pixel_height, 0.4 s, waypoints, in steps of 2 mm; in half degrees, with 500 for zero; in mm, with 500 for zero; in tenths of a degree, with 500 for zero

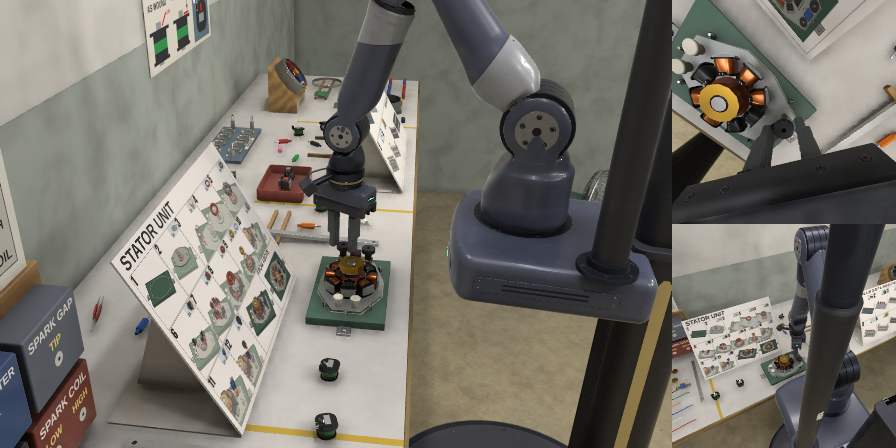R 25 615 1123, 0 100 -1, -81 0 58, 31. Base. Camera 1483, 1 46 89, 100 -2 0

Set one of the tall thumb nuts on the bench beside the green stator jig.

R343241434500608500500 B500500500
